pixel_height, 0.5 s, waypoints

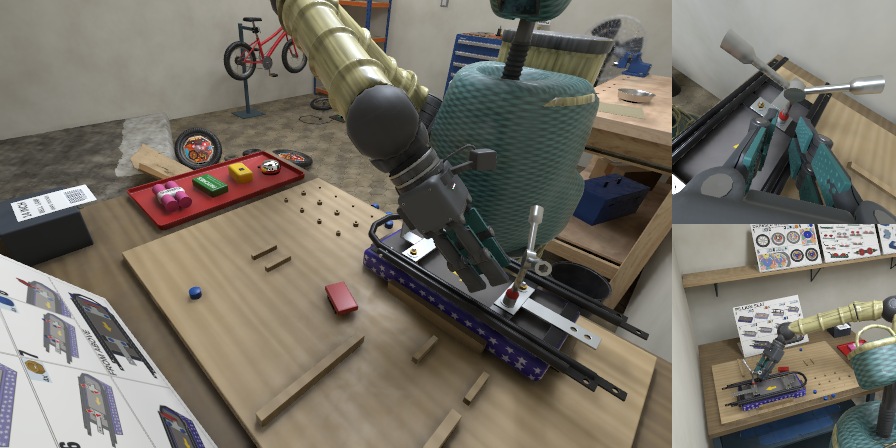R 210 297 350, 64 70 -31, -44 0 -90, 26. Camera 415, 3 56 83, 100 -5 0

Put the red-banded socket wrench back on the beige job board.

R487269116500500500500
